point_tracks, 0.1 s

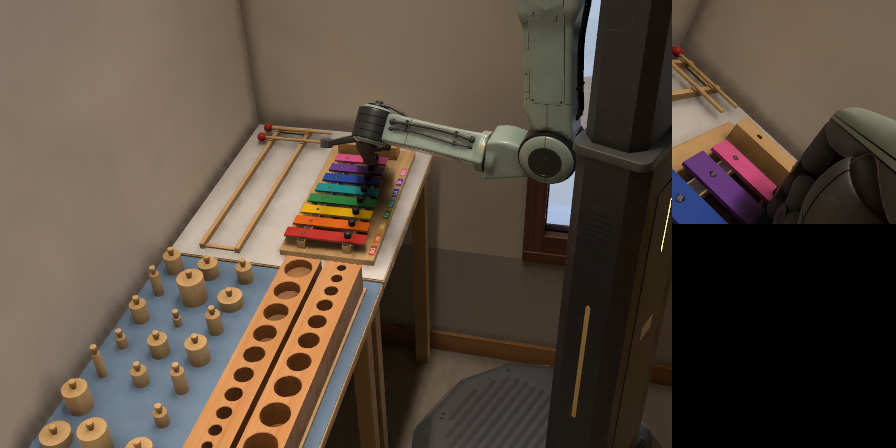R 80 -143 1857, 10 61 78, 5 -79 61, 0, tips 27 53 96, 23 58 149, 7 53 90, -13 48 80. Base. Camera 1814, -8 -80 -60
0: (367.6, 119.8, 1.763)
1: (371.1, 161.7, 1.851)
2: (371.3, 155.0, 1.863)
3: (0.027, 0.053, 0.096)
4: (0.023, 0.058, 0.149)
5: (0.007, 0.053, 0.090)
6: (-0.013, 0.048, 0.080)
base: (0.000, 0.000, 0.000)

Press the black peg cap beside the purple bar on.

0: (369.6, 128.3, 1.774)
1: (373.1, 169.6, 1.861)
2: (373.3, 162.9, 1.874)
3: (0.027, 0.053, 0.097)
5: (0.007, 0.052, 0.090)
